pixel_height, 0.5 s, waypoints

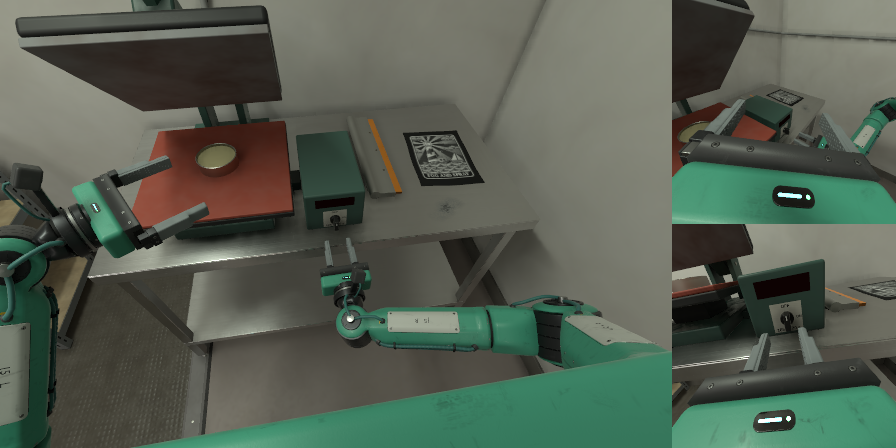R 6 634 449, -16 0 99, 99 -1 16, 42. L -238 336 347, 74 7 67, 66 12 -74, 110. Camera 675, 0 78 63, 100 0 0

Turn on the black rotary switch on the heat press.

R336224040 L179186339500500500500
